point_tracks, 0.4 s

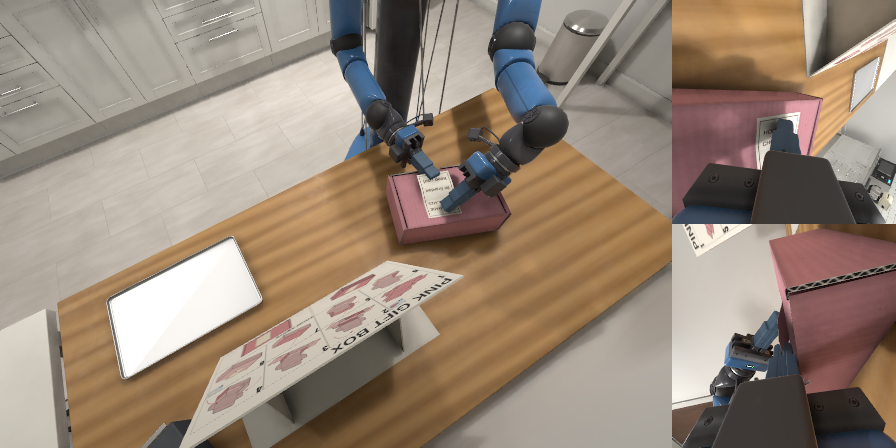R 228 -118 737, 50 77 -39, 5 42 90, 0. L 251 -44 691, -57 60 57, -80 -25 -54, 0. Base. Camera 692, -6 -48 -87
0: (401.3, 140.0, 0.784)
1: (431.8, 171.1, 0.728)
2: (429.8, 175.9, 0.746)
10: (493.6, 165.7, 0.623)
11: (444.7, 202.1, 0.686)
12: (450.1, 204.7, 0.696)
base: (0.000, 0.000, 0.000)

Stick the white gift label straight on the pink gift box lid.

0: (401.4, 138.9, 0.780)
1: (432.1, 170.1, 0.724)
2: (430.2, 174.9, 0.742)
10: (492.7, 167.0, 0.626)
11: (444.2, 203.2, 0.689)
12: (449.7, 205.7, 0.700)
